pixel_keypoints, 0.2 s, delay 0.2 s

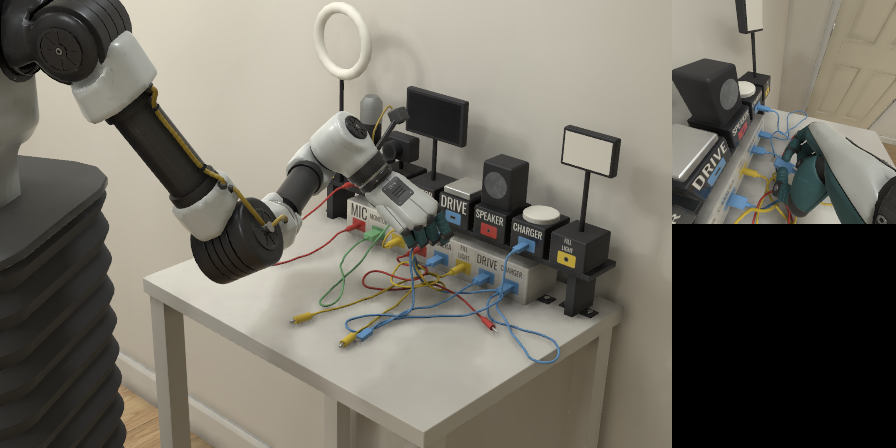R 156 28 1695, 37 68 63, 63 32 -71, 2, tips 18 34 106, 18 57 108, 7 46 62, -10 43 55, -22 42 50. Base. Camera 809, 1 -91 -41

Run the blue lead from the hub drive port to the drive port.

R576433526594504526602509529t501510494i503488492m500499500r500500501l501499501 B500500500
